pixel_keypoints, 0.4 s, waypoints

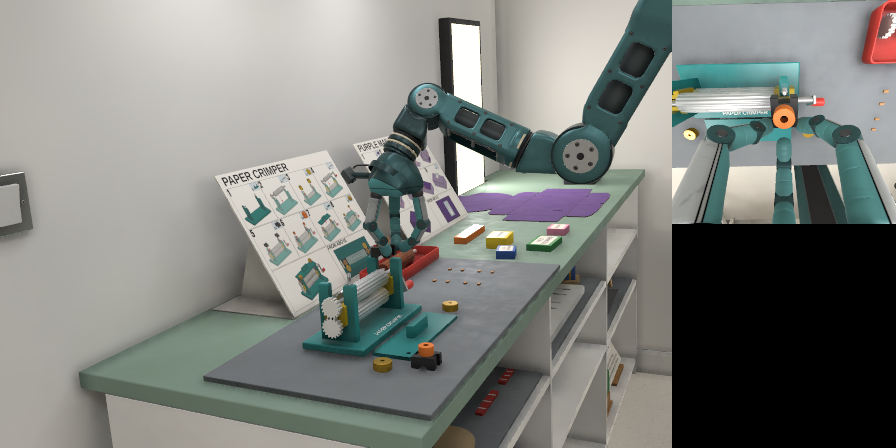R 106 37 1227, 5 98 21, 87 -15 48, 22, tips 0 -22 152, 21 12 152, -10 6 148. Base. Camera 1277, -7 -98 -19

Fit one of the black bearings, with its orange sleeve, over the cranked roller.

R558432501554536504567532498t500509496i489493495m500500500
